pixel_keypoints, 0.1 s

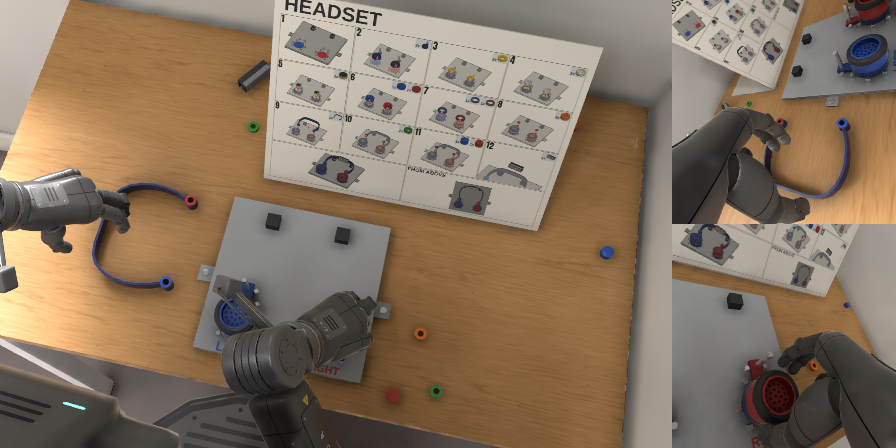R -7 145 1043, -1 35 94, 79 -57 23, 66, tips 15 6 124, 24 87 126, 7 87 125, -10 41 61, -22 41 54. L -330 13 1044, 0 35 94, -89 43 -17, 62, tips 15 -8 125, 24 -85 125, 6 -85 126, -10 -40 66, -22 -39 59. Base. Camera 1083, 1 -36 -93

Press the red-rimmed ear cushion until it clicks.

R494625496470686497517631496t500500500i500500500m500500500r500499501l501498504 L229462500227534500287493500t500500500i500499500m500500500r500500500l500500500
